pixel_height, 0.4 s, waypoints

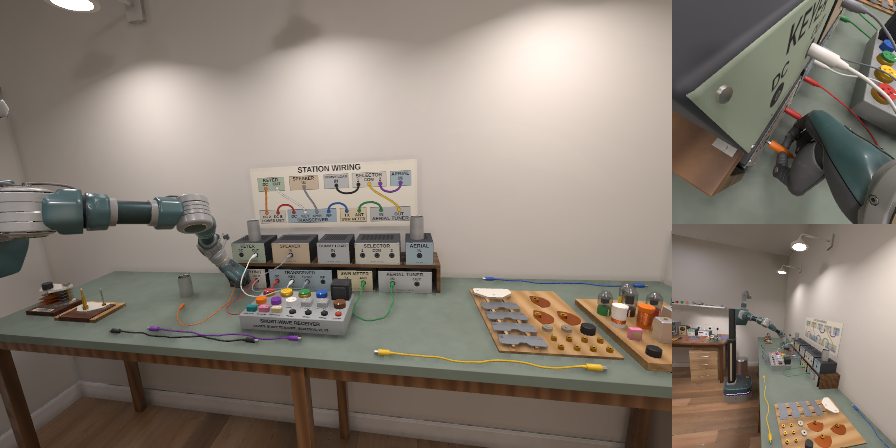R -437 503 1240, -21 90 38, 96 26 -9, 0, tips 19 36 106, 18 56 108, 6 46 62, -10 44 56, -22 42 51. Base. Camera 529, -1 21 98, 100 6 0

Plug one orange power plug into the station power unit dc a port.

R238283031501508500500t502526481i507475477m500500500r500500500l500501499 B500500500
